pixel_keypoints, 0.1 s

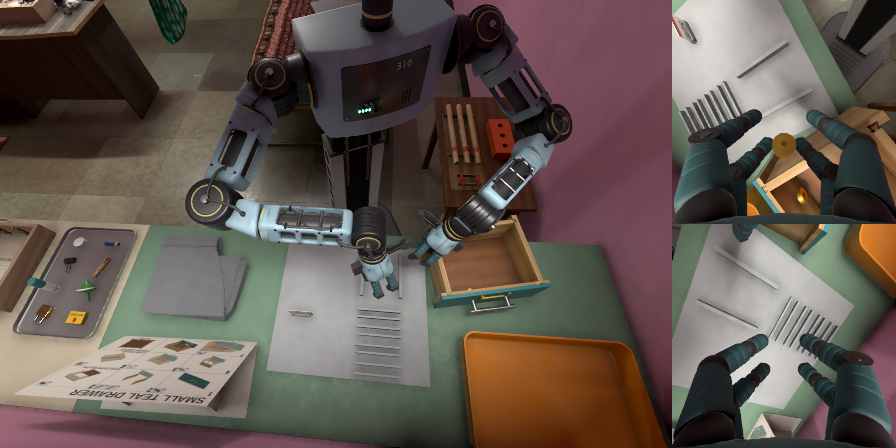R 103 143 744, 18 60 78, 40 68 -62, 31, tips 18 -24 131, 19 24 131, -19 24 131, -19 -24 131. L 238 79 830, -30 46 83, 56 -62 55, 46, tips 19 31 131, 19 -31 131, -19 -19 134, -19 19 134. Base. Camera 947, -6 -47 -88

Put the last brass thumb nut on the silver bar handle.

R563537523554570513574590512t500499500i500500500m500500500r500499500 L638510492622536488606557487t500500500i500499500m500513496r500487497 B500500500
